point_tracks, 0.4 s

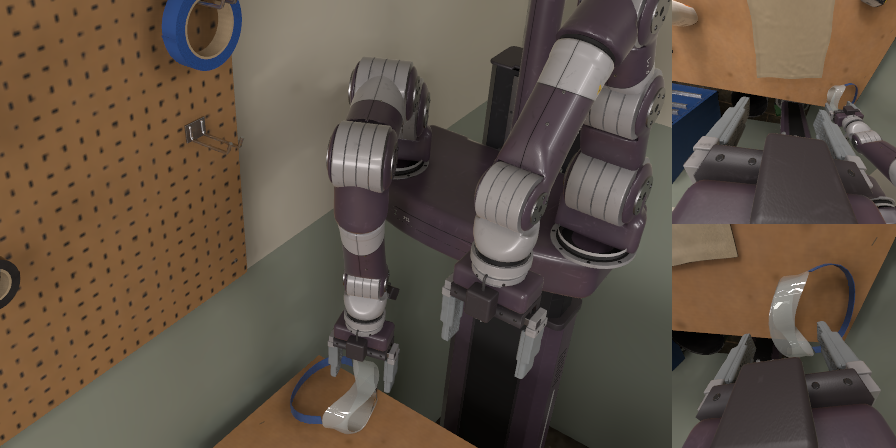R 47 268 1415, -1 81 58, -93 -22 30, 90. L 188 152 993, -1 81 58, -78 -37 50, 94. Camera 1149, 1 -81 -58
0: (363.4, 323.6, 1.346)
1: (390.7, 382.3, 1.399)
2: (332.8, 365.0, 1.432)
10: (498.0, 270.1, 0.923)
11: (446.9, 324.9, 1.021)
12: (527.0, 365.6, 0.964)

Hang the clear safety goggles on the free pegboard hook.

0: (364.8, 341.2, 1.381)
1: (391.6, 397.9, 1.433)
2: (334.8, 381.2, 1.466)
10: (497.9, 270.1, 0.923)
11: (446.8, 325.0, 1.021)
12: (526.9, 365.6, 0.964)
